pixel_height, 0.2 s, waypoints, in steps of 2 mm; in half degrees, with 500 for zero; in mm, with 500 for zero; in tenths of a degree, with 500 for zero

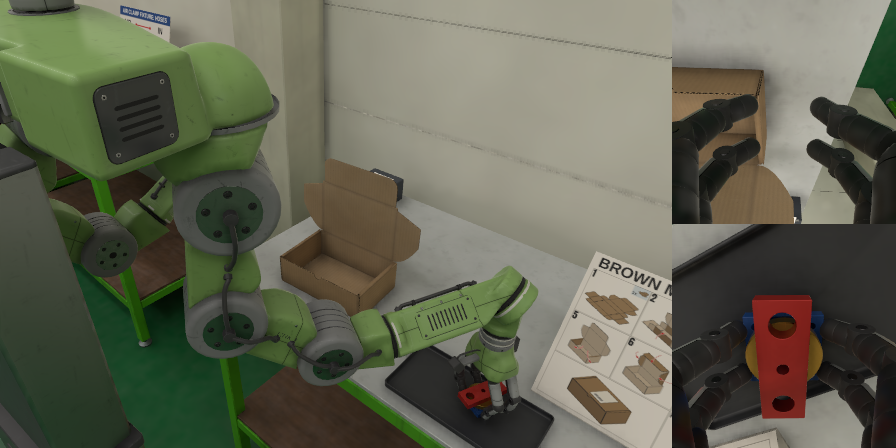R 279 782 611, 0 100 0, -42 0 91, 51, tips 19 -33 146, 18 33 146, -18 33 147, -18 -33 146. L -186 635 982, 15 97 20, -79 0 61, 37, tips 18 26 147, 18 -27 147, -18 -26 147, -18 26 146. Base. Camera 1614, 0 54 84, 100 0 0

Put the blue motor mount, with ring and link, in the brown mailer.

R481379434500499500485t500514497i500481495m500480495r500520495 L255223490500500500499t500499500i500500500m500500500r500500500 B500500500
